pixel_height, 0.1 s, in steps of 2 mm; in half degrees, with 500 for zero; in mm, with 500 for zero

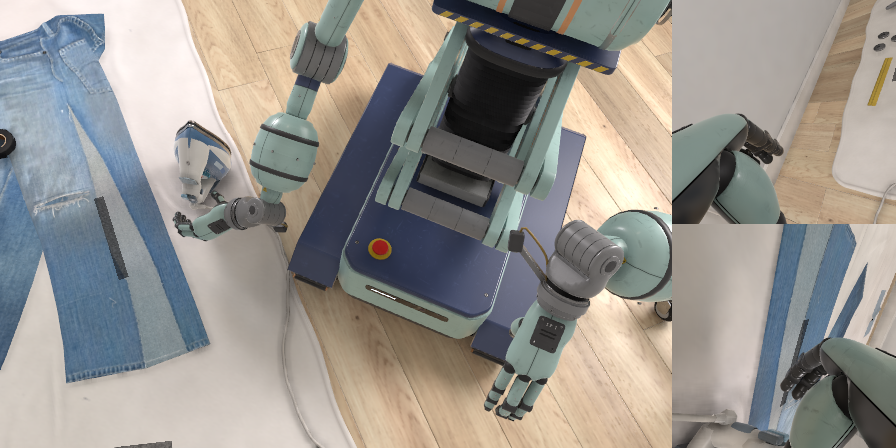R -185 1235 725, -42 47 77, -69 38 -61, 68, tips 15 5 125, 21 89 125, 4 89 126, -13 89 122. L 319 873 274, 0 100 0, 38 0 92, 96, tips 15 12 123, 21 -106 124, 4 -106 125, -13 -107 122. Camera 1347, 8 87 49, 100 -9 0

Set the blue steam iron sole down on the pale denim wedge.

R204208053512481495499t500499500i500500500m500499500r500500500 L504367237
